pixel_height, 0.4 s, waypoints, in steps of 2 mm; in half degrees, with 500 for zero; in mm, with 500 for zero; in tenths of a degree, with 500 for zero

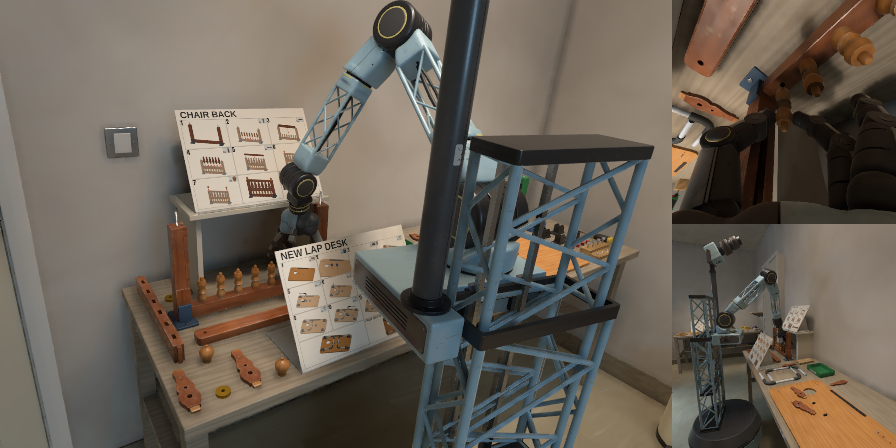R -72 597 1304, 5 94 34, -97 -4 23, 19, tips 0 -22 175, 30 95 176, 0 20 177, -30 94 176. Base. Camera 1469, 2 35 93, 100 -6 0

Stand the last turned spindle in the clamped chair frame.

R301252435500500500486t500509497i500500500m500485494r500500500
